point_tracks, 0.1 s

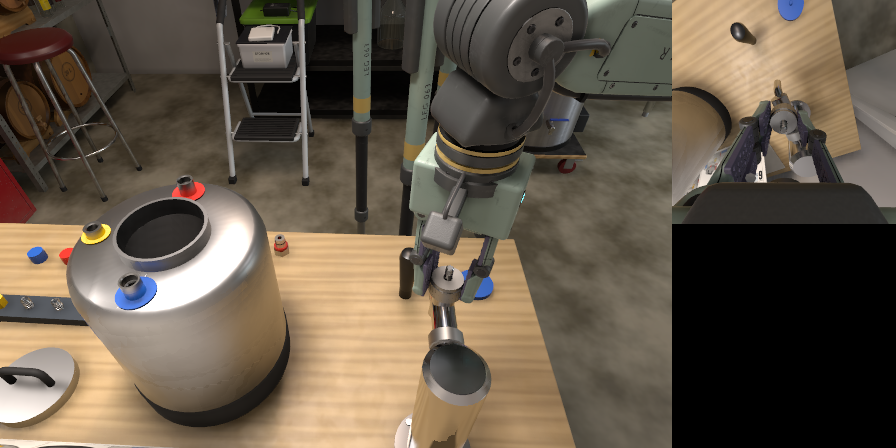R 115 54 438, 4 72 69, 87 31 -38, 33. Base. Camera 553, -4 -72 -69
0: (468.2, 183.5, 0.355)
1: (423.0, 266.9, 0.448)
2: (473.1, 285.5, 0.428)
base: (0.000, 0.000, 0.000)

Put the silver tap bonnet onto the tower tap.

0: (467.1, 184.1, 0.356)
1: (432.3, 262.8, 0.453)
2: (462.2, 289.8, 0.426)
